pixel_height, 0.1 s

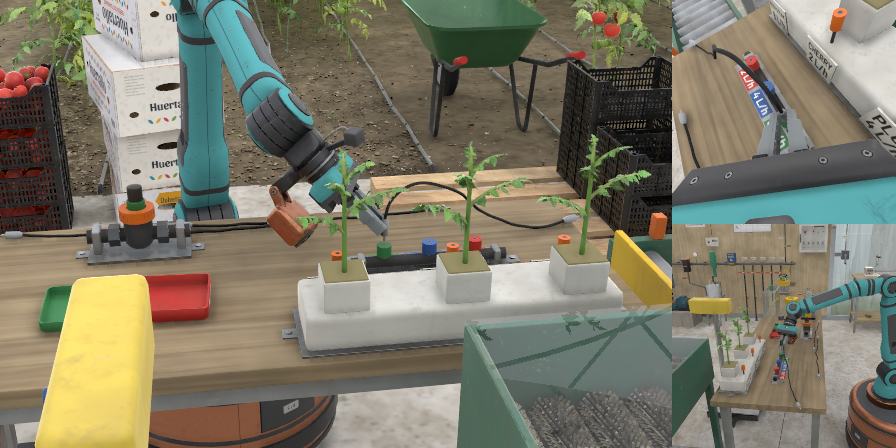R 64 624 1313, 69 71 -15, -20 0 -98, 11. Camera 705, 0 43 90, 100 1 0

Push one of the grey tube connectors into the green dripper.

R377227073500500500489
